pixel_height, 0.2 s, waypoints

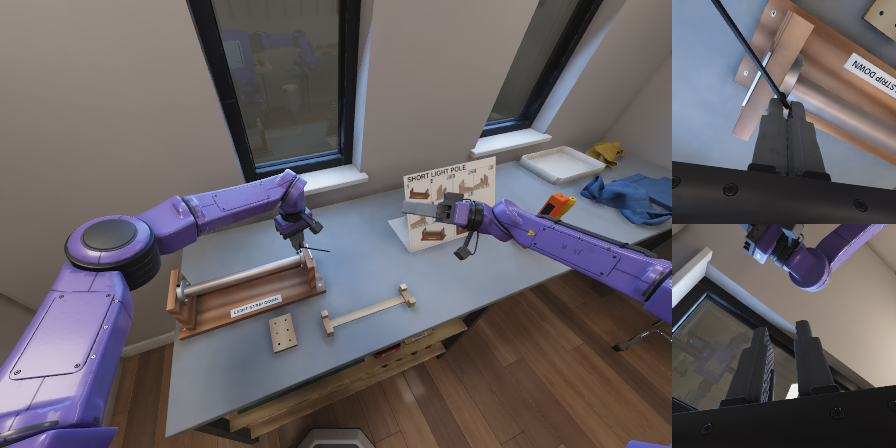R 171 382 437, -96 5 27, -24 -66 -71, 22. L -116 565 477, -1 100 0, -78 -1 -63, 5. Base. Head 0 45. Camera 761, 0 71 71, 100 0 0

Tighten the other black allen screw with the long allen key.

R407207379500500500500 L297244198499482499502 B500500500
